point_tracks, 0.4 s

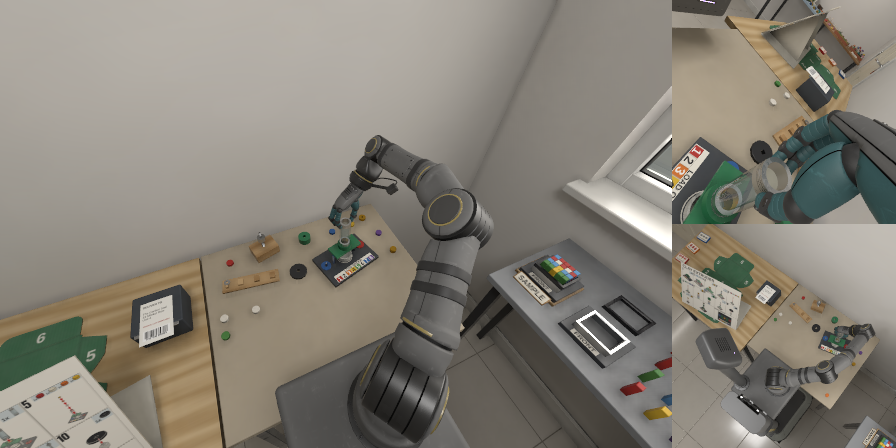R 25 -5 782, -1 70 72, -86 36 -36, 26, tips 12 18 104, 18 57 105, 4 56 105. Base. Camera 750, 0 -67 -74
0: (345.4, 187.7, 0.696)
1: (350.5, 218.3, 0.790)
2: (336.9, 224.1, 0.773)
3: (0.012, 0.018, 0.104)
4: (0.018, 0.057, 0.105)
5: (0.004, 0.056, 0.105)
base: (0.000, 0.000, 0.000)

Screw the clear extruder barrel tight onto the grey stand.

0: (347.4, 188.1, 0.694)
1: (348.6, 222.8, 0.777)
2: (339.4, 219.0, 0.785)
3: (0.014, 0.037, 0.099)
4: (0.018, 0.043, 0.101)
5: (0.004, 0.049, 0.102)
